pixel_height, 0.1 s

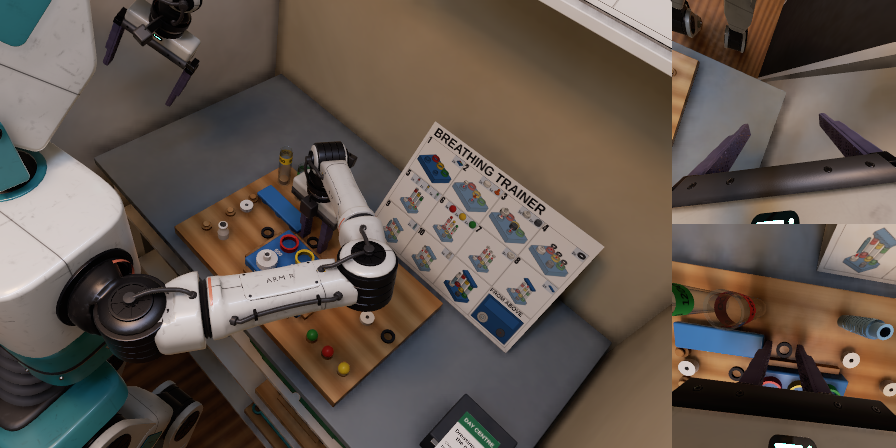R 86 955 695, 0 100 0, 70 0 -72, 44. L -301 722 894, -43 89 15, -86 -45 22, 128. Base. Camera 993, 11 78 61, 99 -14 0

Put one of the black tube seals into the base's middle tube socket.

R313239038501500501481
